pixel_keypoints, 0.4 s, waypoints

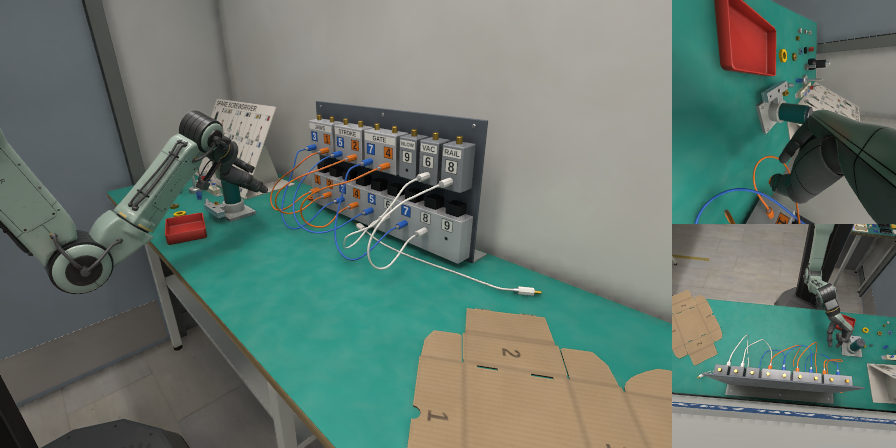R -210 -96 1063, 68 41 61, -62 -12 77, 10, tips 19 36 148, 21 76 150, 8 53 89, -13 49 80. Base. Camera 1194, -5 -91 -41

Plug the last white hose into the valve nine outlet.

R350437360399475366393472375t500500500i500500500m500500500r500500500 B500500500
